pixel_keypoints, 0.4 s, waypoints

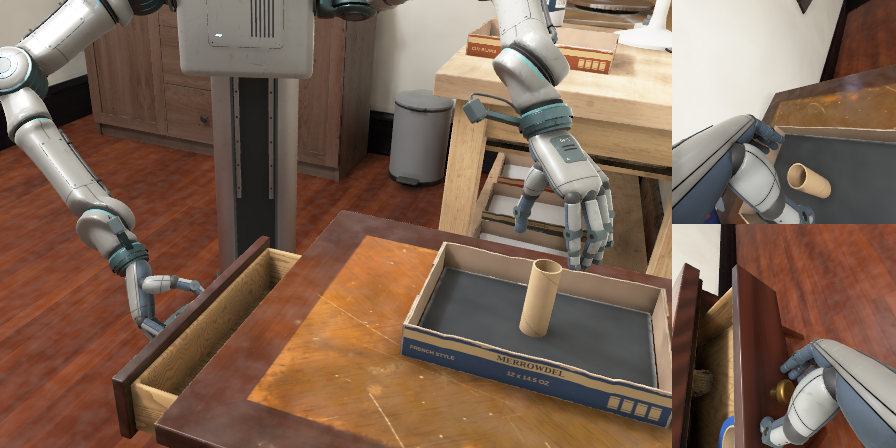R -230 152 1022, 96 30 0, -29 92 -26, 64, tips 15 8 122, 21 87 123, 4 87 123, -13 87 119, -28 88 105. L 268 22 797, -4 89 46, -44 -43 79, 87, tips 15 5 122, 21 -97 121, 4 -97 123, -13 -99 120, -28 -96 101. Camera 658, 5 -88 -46

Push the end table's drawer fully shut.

R345630468426629467410702469t501502500i500501500m500500500l500500500 L711311533665422532723472531t500501500i500499500m500498499r500498500l500498499
